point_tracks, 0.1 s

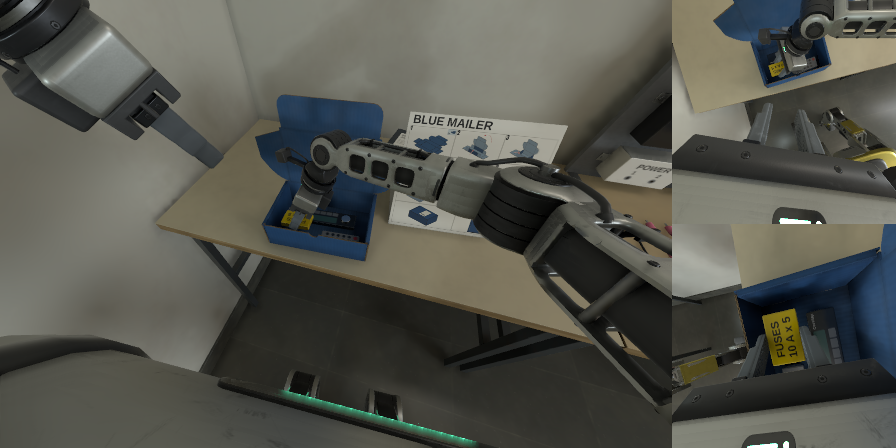R -93 -18 551, -41 55 73, 22 -72 66, 44. L -152 -87 248, 20 29 94, 74 58 -34, 33. Base. Head 12 52. Camera 1293, 0 -62 -78
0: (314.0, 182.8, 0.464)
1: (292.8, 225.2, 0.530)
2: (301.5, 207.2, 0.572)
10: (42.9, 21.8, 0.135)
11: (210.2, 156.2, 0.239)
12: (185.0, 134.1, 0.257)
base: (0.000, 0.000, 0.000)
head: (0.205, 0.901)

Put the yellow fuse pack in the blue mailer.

0: (314.9, 193.5, 0.484)
1: (294.9, 231.5, 0.554)
2: (302.1, 216.1, 0.590)
head: (0.206, 0.898)
